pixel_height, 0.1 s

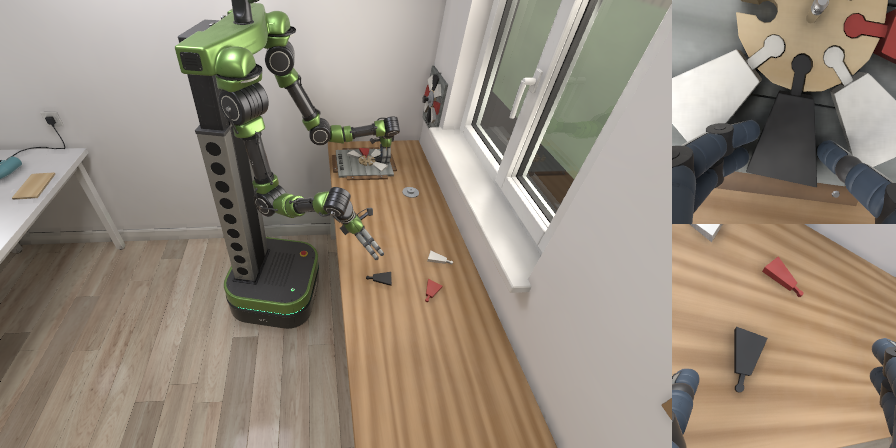R 142 937 898, 62 71 -35, 14 -53 -84, 126, tips 0 -75 146, 12 74 147, -12 74 147. L 269 1060 1684, 0 100 0, -13 0 99, 47, tips 0 34 145, 12 -27 147, -12 -34 146. Base. Camera 1092, 1 67 74, 100 -1 0

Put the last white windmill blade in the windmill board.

R371248155i500500500m500500500 L383155048500500500508t500502500i500490500m500499500 B500500500
